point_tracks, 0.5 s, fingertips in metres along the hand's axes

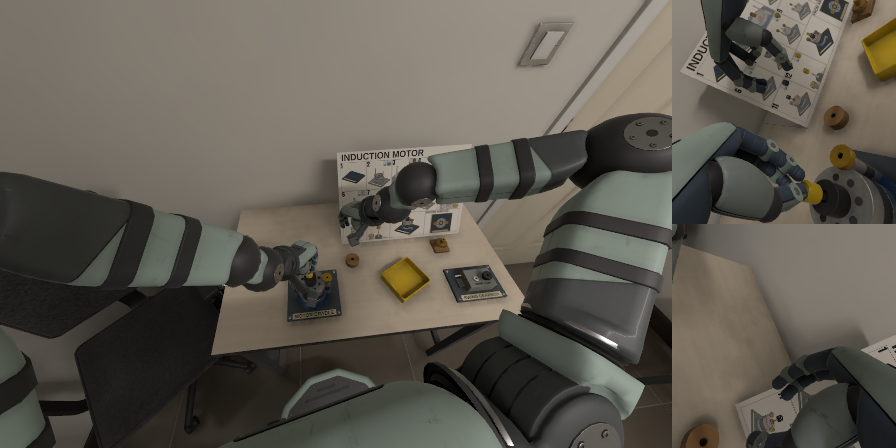R 40 17 595, 0 63 78, -54 -65 53, 40, tips 12 13 104, 20 66 106, 5 65 105, -8 34 56. L -66 110 542, 1 61 79, -39 73 -56, 0, tips 13 -34 104, 20 -47 105, 5 -46 105, -8 -34 55. Base. Head -16 51. Camera 646, 0 -63 -78
0: (352.9, 196.9, 0.502)
1: (356.7, 237.2, 0.579)
2: (343.7, 222.2, 0.611)
3 thumb: (0.012, 0.013, 0.104)
4 index: (0.020, 0.066, 0.106)
5 middle: (0.005, 0.065, 0.105)
6 ring: (-0.008, 0.034, 0.056)
10: (300.9, 241.5, 0.447)
11: (305.6, 271.9, 0.537)
12: (309.4, 264.9, 0.548)
13 thumb: (0.013, -0.034, 0.104)
14 index: (0.020, -0.047, 0.105)
15 middle: (0.005, -0.046, 0.105)
16 ring: (-0.008, -0.034, 0.055)
base: (0.000, 0.000, 0.000)
head: (-0.282, 0.885)

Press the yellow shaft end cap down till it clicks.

3 thumb: (0.012, 0.014, 0.104)
5 middle: (0.005, 0.066, 0.105)
10: (300.1, 243.6, 0.454)
11: (304.6, 273.9, 0.543)
12: (308.9, 265.8, 0.555)
13 thumb: (0.013, -0.031, 0.105)
15 middle: (0.005, -0.047, 0.105)
16 ring: (-0.008, -0.033, 0.055)
